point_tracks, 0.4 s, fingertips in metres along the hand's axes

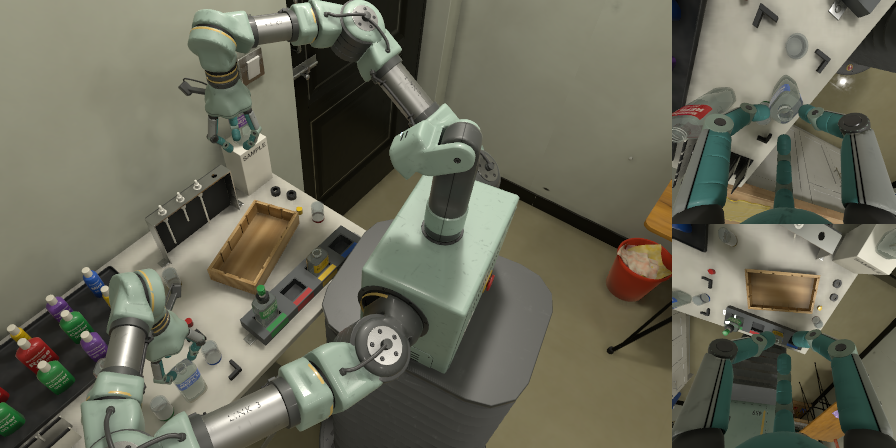R -208 -174 1047, 2 64 76, 73 -53 43, 24, tips 0 -20 146, 17 10 146, -17 10 147. L -311 266 969, 2 64 77, 93 -30 23, 39, tips 0 28 146, 23 -14 147, -24 -14 146. Base. Camera 1958, -2 -64 -77
0: (225.5, 92.4, 0.955)
1: (227.5, 145.4, 1.037)
2: (244.6, 135.8, 1.056)
3 thumb: (0.000, -0.020, 0.146)
4 index: (0.017, 0.010, 0.146)
5 middle: (-0.017, 0.010, 0.147)
10: (157.3, 330.0, 0.877)
11: (190.4, 353.8, 0.975)
12: (160.2, 364.8, 0.962)
13 thumb: (0.000, 0.028, 0.146)
14 index: (0.023, -0.014, 0.147)
15 middle: (-0.024, -0.014, 0.146)
base: (0.000, 0.000, 0.000)

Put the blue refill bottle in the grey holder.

0: (225.5, 92.4, 0.955)
1: (227.5, 145.4, 1.038)
2: (244.6, 135.9, 1.056)
3 thumb: (0.000, -0.020, 0.147)
10: (162.3, 338.3, 0.895)
11: (190.9, 362.1, 0.992)
12: (168.2, 370.5, 0.982)
13 thumb: (0.000, 0.020, 0.146)
14 index: (0.016, -0.009, 0.147)
15 middle: (-0.018, -0.011, 0.146)
